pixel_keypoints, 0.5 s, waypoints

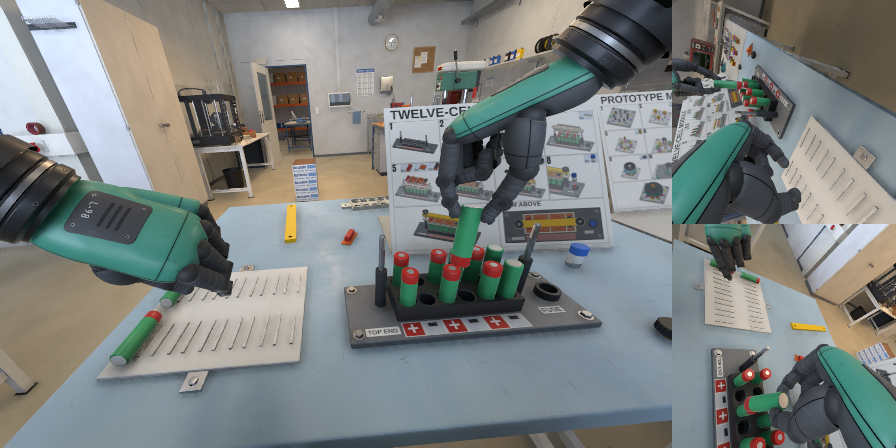R 148 -16 263, 8 88 48, -81 -22 54, 6, tips 15 32 124, 16 62 126, 6 45 63, -10 42 56, -22 42 51. L -148 70 267, 1 54 84, -100 -5 4, 15, tips 15 -26 124, 15 -68 125, 6 -43 74, -10 -40 66, -22 -39 60. Base. Head 9 4. Camera 271, -6 -90 -43

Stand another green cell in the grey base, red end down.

R667308482658483537639477530t502517494i502483494m500500500r499501499l501500500 L214547721291621613315620621t500498500i500502500m500499500r500500500l500500500 E500501
